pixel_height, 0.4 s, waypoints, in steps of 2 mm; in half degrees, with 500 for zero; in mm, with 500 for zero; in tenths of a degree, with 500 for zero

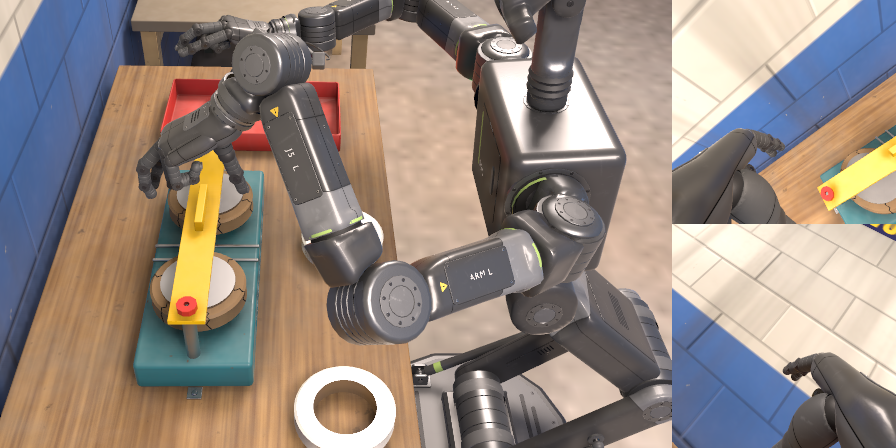R -210 735 1204, -75 61 -25, -56 -79 -24, 96, tips 15 -12 123, 24 105 124, 6 106 125, -10 40 66, -21 39 60. L -161 651 773, 0 100 0, 100 0 2, 96, tips 15 12 123, 23 -106 124, 6 -106 125, -10 -40 66, -21 -39 60. Base. Camera 1851, 2 68 73, 100 -4 0

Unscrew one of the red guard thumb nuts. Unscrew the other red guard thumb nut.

R206069555496502497500t500500500i499500500m500500500r500500500l500500500 L196185600t500500500i500500500m500500500r500500500l501501500 B500500500
